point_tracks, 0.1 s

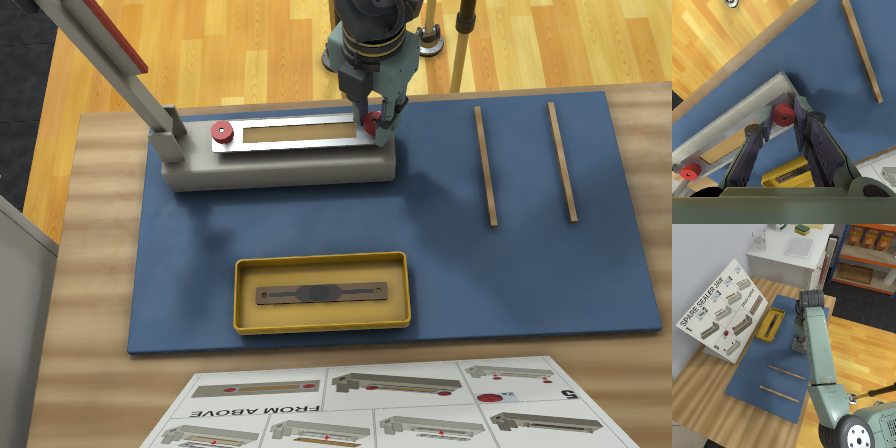R 47 -130 798, 6 41 91, 83 48 -27, 26. Camera 1580, -6 -41 -91
0: (372.7, 52.8, 0.689)
1: (357.4, 108.5, 0.804)
2: (389.4, 125.0, 0.791)

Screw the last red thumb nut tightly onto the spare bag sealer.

0: (373.5, 53.3, 0.688)
1: (353.2, 106.4, 0.806)
2: (395.1, 128.0, 0.789)
